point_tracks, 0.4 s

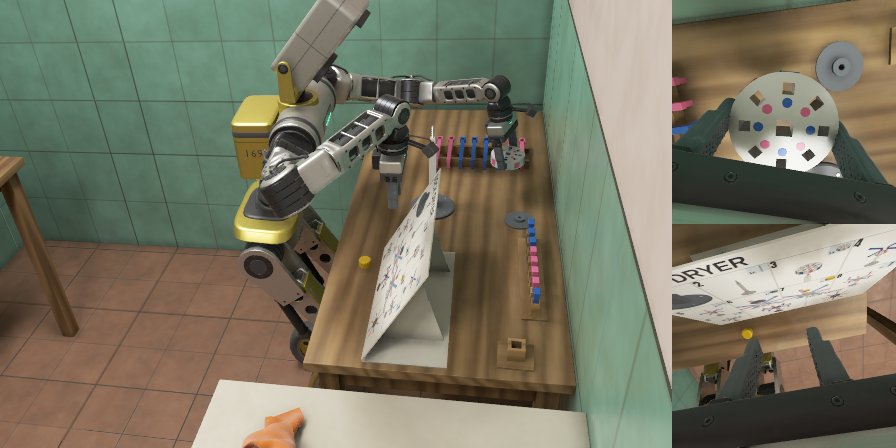R 131 -61 1542, 8 81 58, -18 58 -79, 46. L 491 -191 1976, 26 84 47, -51 53 -67, 92. Base. Camera 1165, -8 -81 -58
0: (392.2, 148.5, 1.473)
1: (395.5, 187.4, 1.568)
2: (392.1, 203.8, 1.516)
10: (500.4, 117.6, 1.920)
11: (499.8, 165.4, 1.939)
12: (513.4, 147.1, 2.014)
base: (0.000, 0.000, 0.000)

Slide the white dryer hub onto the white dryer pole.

0: (392.1, 148.4, 1.473)
1: (395.4, 187.4, 1.568)
2: (392.1, 203.8, 1.516)
10: (474.9, 97.4, 1.864)
11: (477.6, 145.8, 1.885)
12: (486.5, 128.8, 1.960)
